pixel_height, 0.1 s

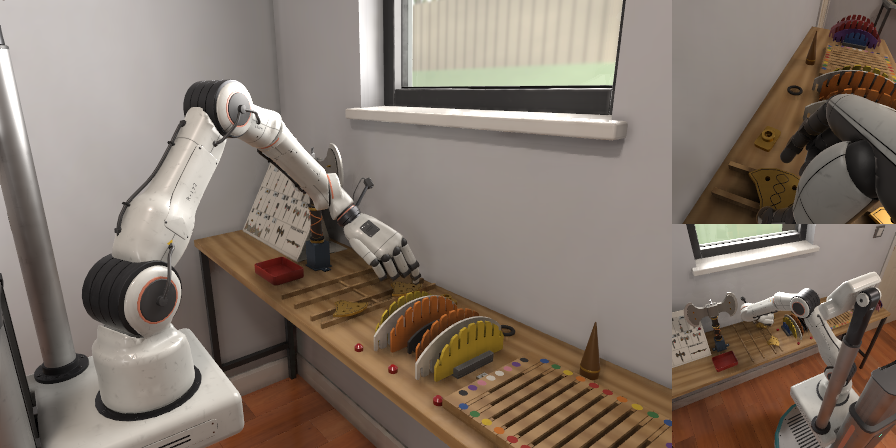R 153 496 1175, 39 88 26, 56 0 -83, 40, tips 21 24 176, 22 109 178, 9 62 105, -14 57 94, -30 55 85. Base. Camera 555, -1 29 96, 100 4 0

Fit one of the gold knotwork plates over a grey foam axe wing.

R402278043500499500501t500500500i500500500m500500500r500500500l500500500 B500500500
